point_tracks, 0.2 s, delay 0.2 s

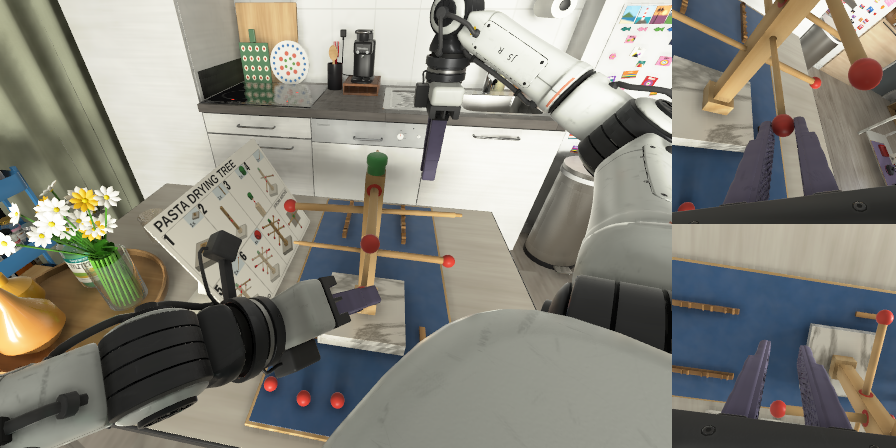R 185 -110 602, 1 81 58, -17 58 -80, 30. L 36 105 412, 62 3 78, 69 -49 -53, 22. Base. Head -50 36. Camera 555, 0 -81 -59
0: (438.4, 106.5, 0.532)
1: (426.1, 163.4, 0.622)
2: (428.1, 174.0, 0.582)
10: (298.2, 318.3, 0.319)
11: (372.5, 293.4, 0.401)
12: (349.9, 304.2, 0.424)
base: (0.000, 0.000, 0.000)
head: (-0.872, 0.627)

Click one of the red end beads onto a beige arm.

0: (438.2, 106.8, 0.534)
1: (426.0, 163.5, 0.623)
2: (428.0, 174.1, 0.584)
10: (298.6, 315.3, 0.315)
11: (365.7, 296.5, 0.405)
12: (354.8, 301.9, 0.415)
